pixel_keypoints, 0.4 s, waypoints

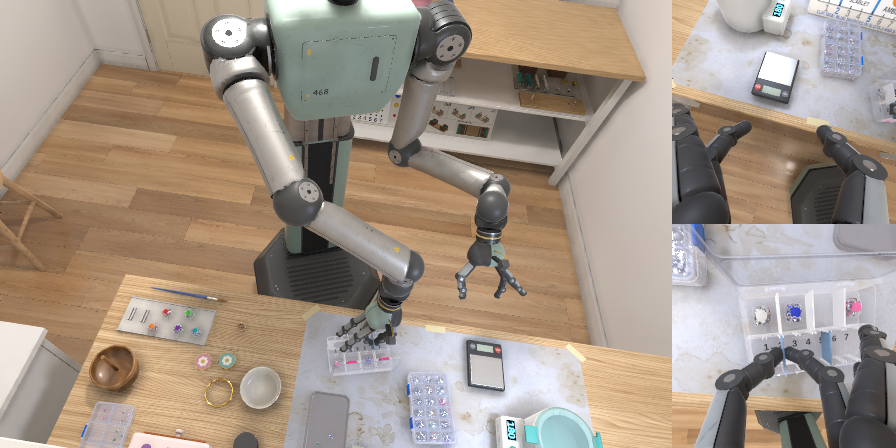R 100 309 1165, -19 77 61, -97 -5 -24, 0, tips 0 -9 144, 23 87 141, 0 7 147, -23 89 140. L 376 179 1141, -2 95 31, -100 1 -9, 75, tips 0 48 145, 23 -102 130, 0 -45 146, -23 -102 130. Base. Camera 1159, 7 -57 -82

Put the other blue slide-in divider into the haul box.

R551632511540674508533674507t500503498i500500500m500495498r500500500 L648537500627602501659600500t500499500i500498499m500500500r500498499 B500500500
